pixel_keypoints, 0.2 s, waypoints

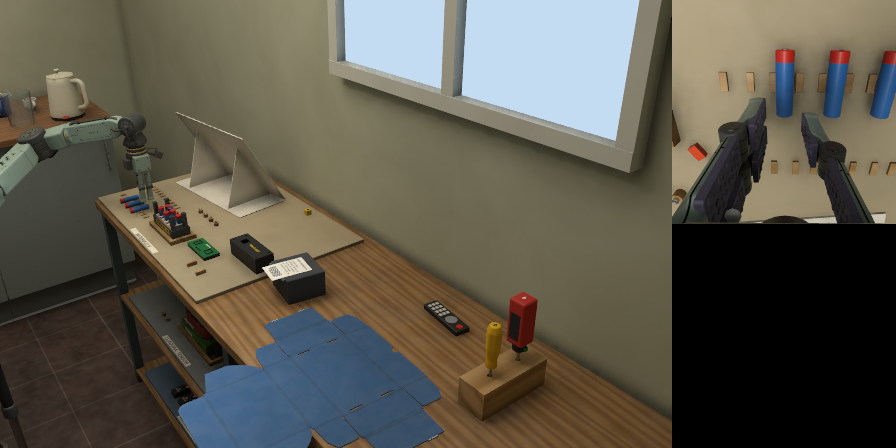R -650 -102 2252, 3 89 45, -58 -35 73, 30. Base. Camera 980, -3 -89 -45

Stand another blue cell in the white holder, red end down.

R304413504313465505307458504 B500500500
